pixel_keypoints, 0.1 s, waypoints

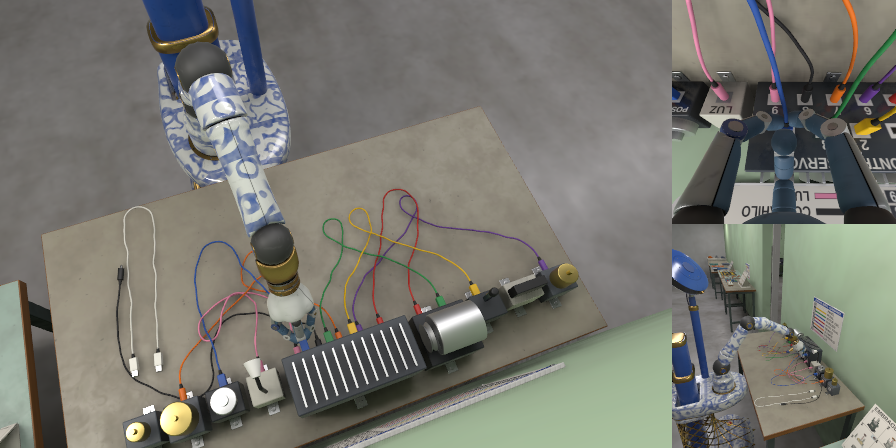R -72 235 973, 16 80 58, 97 0 -26, 11, tips 0 -8 143, 11 6 145, 18 -10 95. Base. Camera 1086, 2 -40 -92

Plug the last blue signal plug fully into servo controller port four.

R453610497457673496474674495t500524484i478489485m499500500 B500500500
